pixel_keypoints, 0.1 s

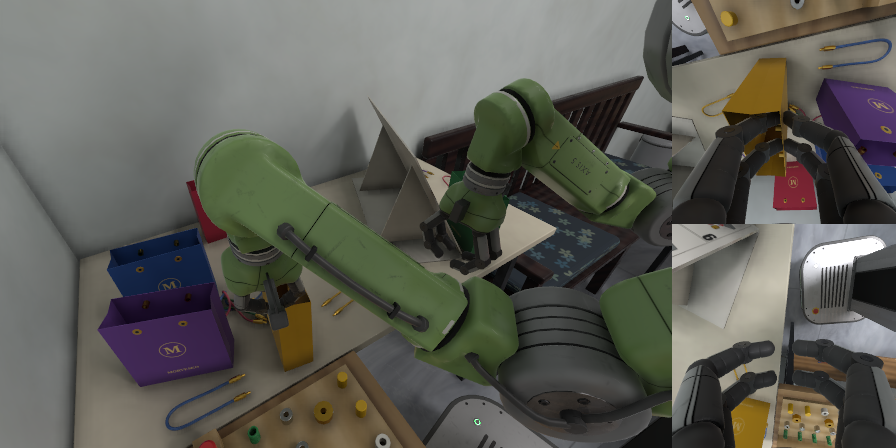R 203 62 569, -10 80 60, 63 52 -58, 16, tips 18 -16 131, 18 16 130, -18 16 130, -18 -16 130. L -99 106 477, -10 56 82, -94 21 -26, 0, tips 19 4 146, 18 -8 146, -18 -6 146, -18 6 146. Base. Camera 509, -2 -81 -59

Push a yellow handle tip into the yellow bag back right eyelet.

R637466500605542498620558503t500499501i500500500m500500501r500500500 L426549504427609503440604503t500485492i500522488m500524487r500477487 B500500500
